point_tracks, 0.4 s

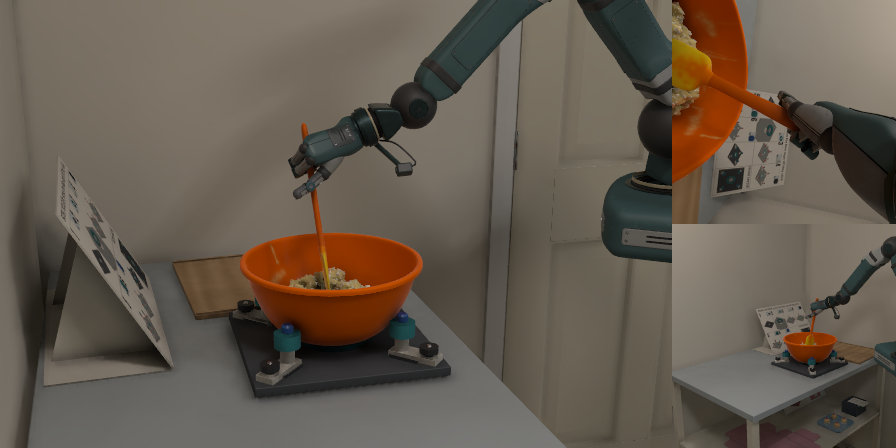R -78 -76 1463, -68 47 56, -61 5 -79, 0, tips 66 95 79, 23 46 57, 5 45 53. Base. Camera 606, 0 -96 -28
0: (337.3, 139.1, 1.395)
1: (291.7, 177.0, 1.471)
2: (283.8, 177.2, 1.455)
3: (0.066, 0.095, 0.079)
4: (0.023, 0.046, 0.057)
5: (0.005, 0.045, 0.053)
base: (0.000, 0.000, 0.000)

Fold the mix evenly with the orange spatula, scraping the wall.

0: (322.9, 149.9, 1.438)
1: (292.9, 197.5, 1.517)
2: (283.7, 197.6, 1.503)
3: (0.064, 0.095, 0.080)
4: (0.024, 0.048, 0.055)
5: (0.005, 0.048, 0.052)
